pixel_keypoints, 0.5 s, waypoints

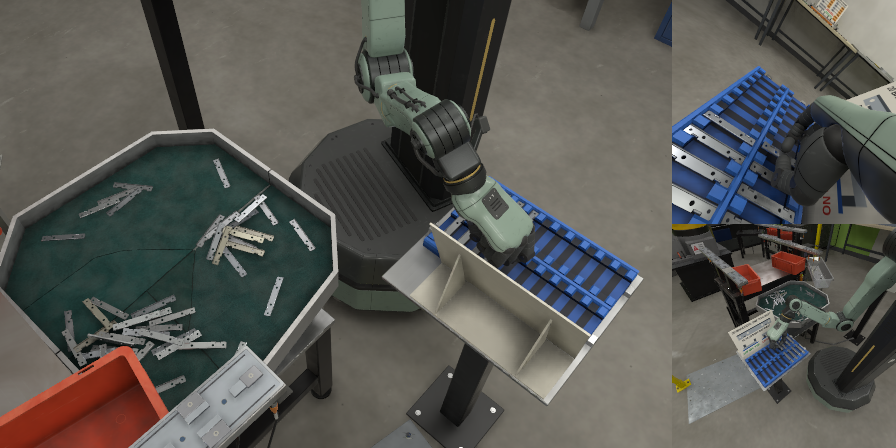R 270 49 1076, 5 59 81, 73 53 -43, 0, tips 23 42 129, 25 68 131, 8 54 76, -14 52 68. Base. Camera 1010, -1 -58 -81

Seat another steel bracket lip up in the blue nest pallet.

R667487509649542510662555507t501505497i501495497m500500500r500500500 B500500500
